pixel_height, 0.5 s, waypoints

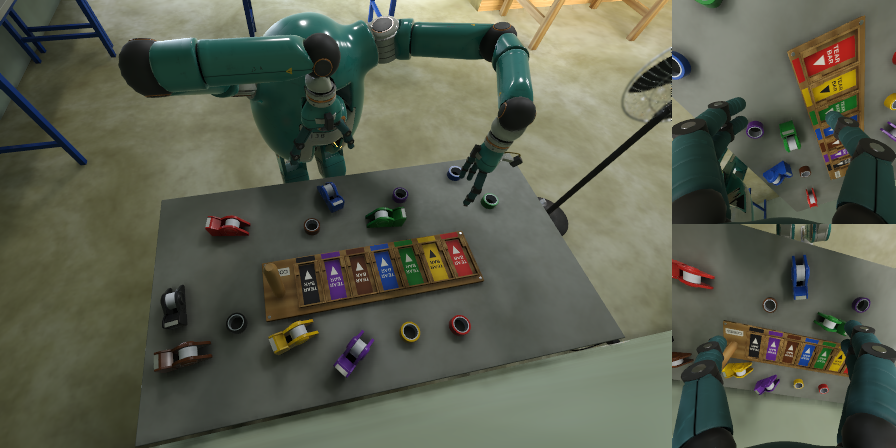R -19 558 531, 0 100 0, 90 0 44, 126, tips 0 -75 146, 12 74 147, -12 74 147. L 390 688 526, -10 99 -12, -24 -14 -96, 89, tips 0 56 146, 12 -50 147, -12 -50 147. Base. Camera 879, 2 87 50, 100 -3 0

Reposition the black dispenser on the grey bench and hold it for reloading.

R321149322 L475187215505412520484t500490500i500511500m500511500
